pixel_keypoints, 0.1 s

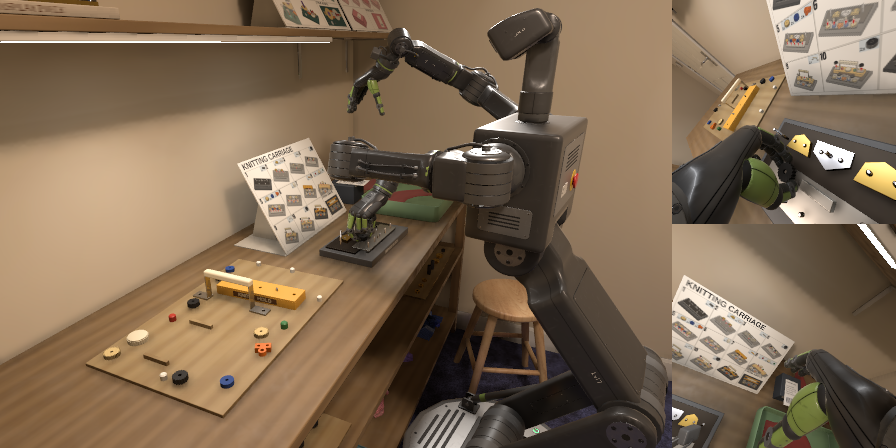R 93 -355 1406, 1 93 37, -80 -21 56, 96, tips 15 -12 123, 21 106 124, 4 106 125, -13 107 122, -28 104 102. L 78 34 1326, 2 93 37, 89 -18 41, 24, tips 15 -27 125, 24 -66 125, 6 -66 125, -10 -40 66, -21 -39 59. Base. Camera 574, -1 -93 -37

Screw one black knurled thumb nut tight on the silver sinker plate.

R529269500t500500500 L525458500530515493520516506t502488496i499504499m500505498r500500498l500500498 B500500500
